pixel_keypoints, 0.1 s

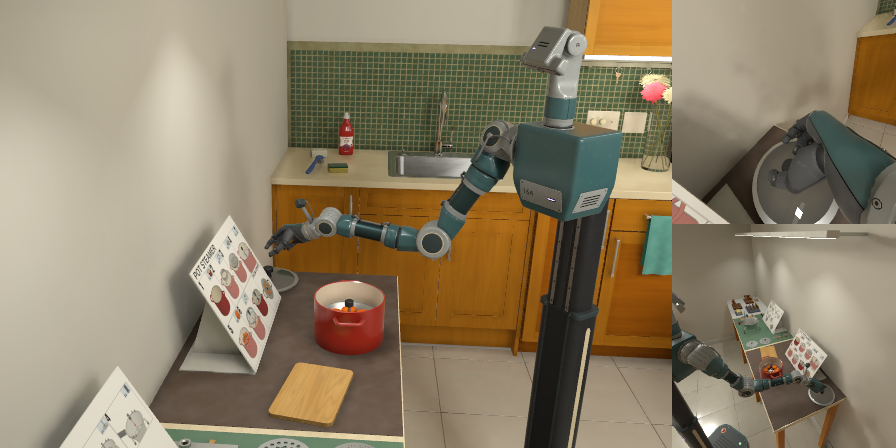R -207 80 2085, -75 67 -1, -30 -33 90, 28, tips 15 17 125, 15 77 126, 6 44 74, -10 40 66, -21 39 59. Base. Camera 912, 2 -94 -34

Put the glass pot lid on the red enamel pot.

R462511507433551506431541510t500500500i500500500m500500500r500500500l499500500 B500500500
